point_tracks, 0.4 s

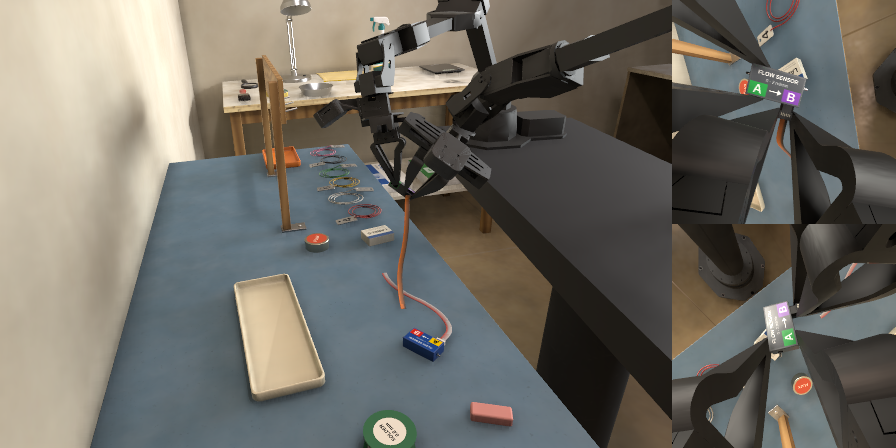R 96 -78 800, 17 97 17, -18 20 -96, 24. L 121 -51 771, -47 66 59, 81 58 -1, 11. Camera 418, -4 -89 -45
0: (381.7, 103.2, 0.779)
1: (393.4, 174.9, 0.821)
2: (391.7, 177.8, 0.779)
10: (456.2, 133.5, 0.701)
11: (418.0, 196.6, 0.771)
12: (402.2, 185.3, 0.772)

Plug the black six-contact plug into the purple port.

0: (380.6, 104.5, 0.781)
1: (392.1, 176.3, 0.818)
2: (390.8, 178.6, 0.785)
10: (455.5, 135.3, 0.703)
11: (414.4, 195.9, 0.774)
12: (404.0, 188.3, 0.774)
